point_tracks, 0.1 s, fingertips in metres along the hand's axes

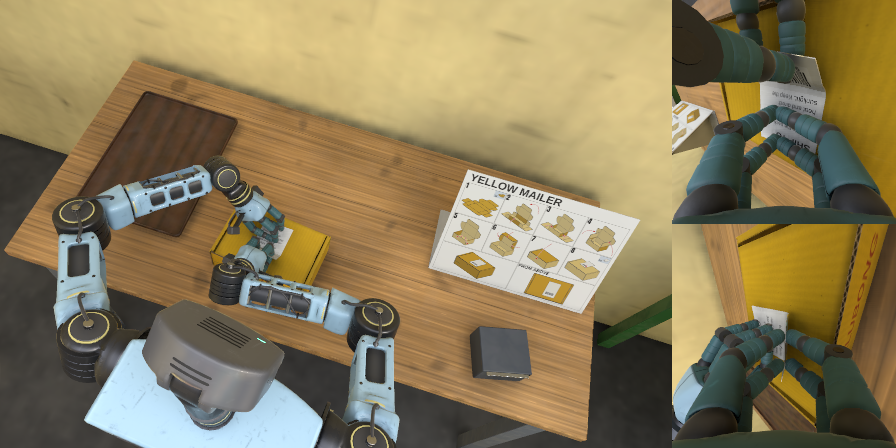R -177 70 1281, 19 -23 95, -34 90 29, 0, tips 19 -6 131, 19 8 131, -19 8 131, -19 -7 131. L -157 20 1334, 45 60 66, -81 -3 58, 0, tips 19 -2 128, 19 -11 132, -19 -10 132, -19 -1 126. Base. Camera 2085, 10 -47 -88
0: (243.9, 267.5, 1.167)
1: (262.8, 248.3, 1.278)
2: (260.4, 255.7, 1.284)
3 thumb: (0.019, -0.006, 0.131)
4 index: (0.019, 0.008, 0.131)
5 middle: (-0.019, 0.008, 0.131)
6 ring: (-0.019, -0.007, 0.131)
10: (245.7, 200.9, 1.255)
11: (269.6, 230.8, 1.340)
12: (275.5, 231.1, 1.328)
13 thumb: (0.019, -0.002, 0.128)
14 index: (0.019, -0.011, 0.132)
15 middle: (-0.019, -0.010, 0.132)
16 ring: (-0.019, -0.001, 0.126)
base: (0.000, 0.000, 0.000)

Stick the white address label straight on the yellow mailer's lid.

0: (243.4, 267.4, 1.165)
1: (263.3, 246.0, 1.275)
2: (259.2, 257.9, 1.284)
3 thumb: (0.019, -0.016, 0.131)
4 index: (0.019, 0.017, 0.131)
5 middle: (-0.019, 0.016, 0.131)
6 ring: (-0.019, -0.016, 0.131)
10: (245.6, 202.1, 1.262)
11: (269.1, 231.9, 1.347)
12: (275.1, 232.3, 1.335)
14 index: (0.019, 0.003, 0.127)
15 middle: (-0.019, 0.002, 0.127)
16 ring: (-0.019, 0.000, 0.128)
